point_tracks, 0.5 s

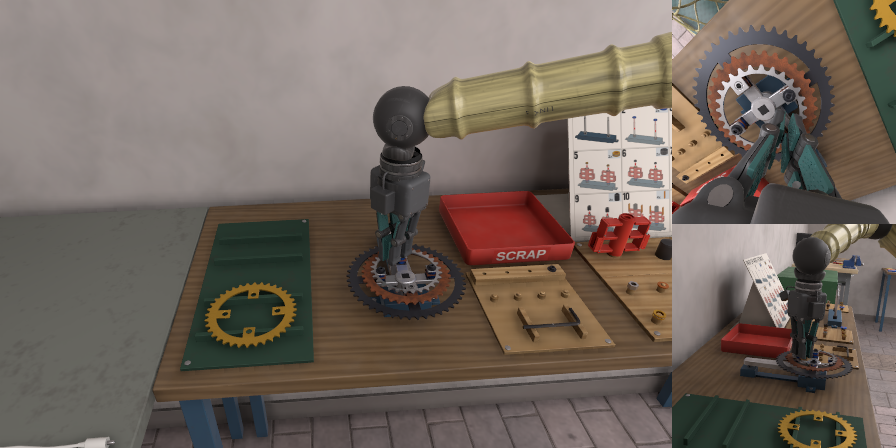R 101 42 785, 2 84 55, -68 -39 62, 8. Camera 558, -2 -84 -55
0: (398.4, 185.2, 0.719)
1: (400.9, 250.9, 0.776)
2: (388.5, 244.1, 0.793)

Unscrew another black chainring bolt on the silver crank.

0: (408.6, 186.5, 0.717)
1: (409.2, 247.6, 0.786)
2: (398.2, 249.7, 0.781)
